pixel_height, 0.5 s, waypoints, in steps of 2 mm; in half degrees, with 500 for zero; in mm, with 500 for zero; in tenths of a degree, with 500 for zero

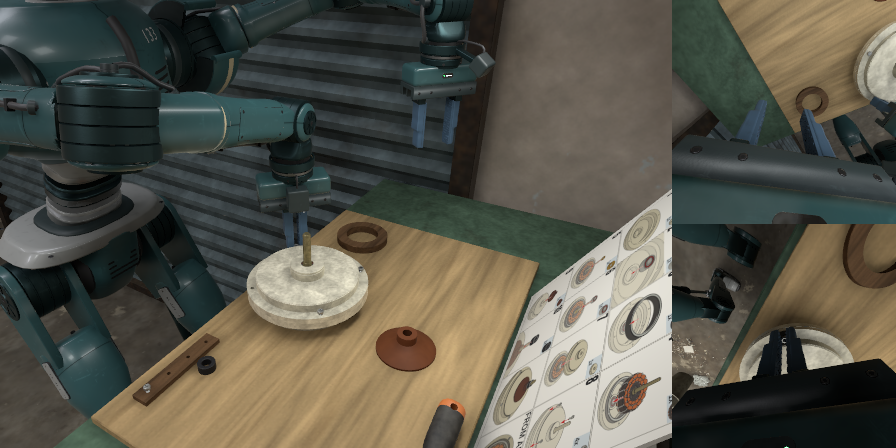R -66 425 696, 0 100 1, 96 -1 26, 8. L 163 273 779, 0 100 0, -94 0 -34, 45. Base. Camera 1318, 0 49 87, 100 0 0

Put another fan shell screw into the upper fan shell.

R295242445500500500492 L432137523
